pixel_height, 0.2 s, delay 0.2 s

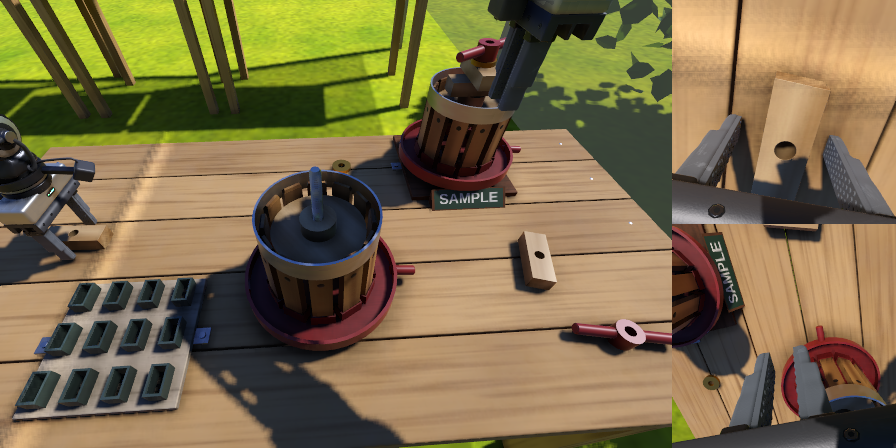R 194 177 351, 1 100 -1, 6 -1 -100, 18. L -466 448 360, 0 100 0, 2 0 -100, 70. Base. Head -3 49. Camera 465, 0 76 65, 100 0 0

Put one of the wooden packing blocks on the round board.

R505092288 L077235015500499500460 B500500500 E499500
